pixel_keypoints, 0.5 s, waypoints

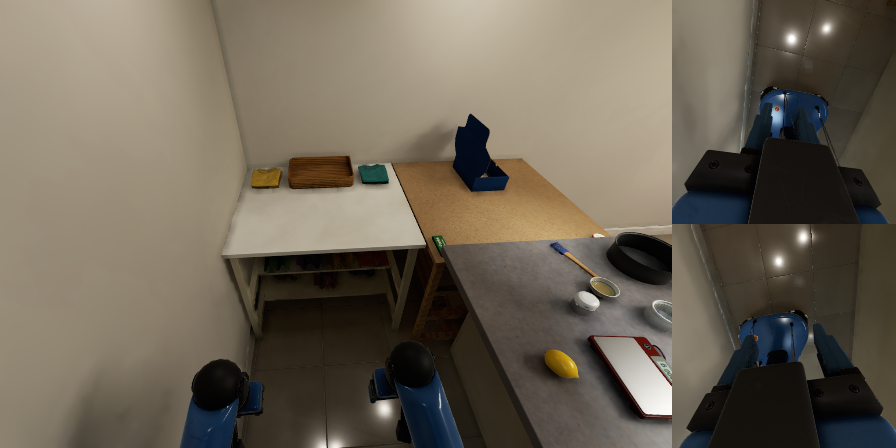R 125 385 674, -2 65 76, 99 -7 8, 74. L -193 405 650, -1 65 76, 100 -6 7, 31. Base. Head -6 40. Camera 962, 0 -76 -64

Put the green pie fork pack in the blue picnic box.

R563730499 L398756499 B525500500 E501500
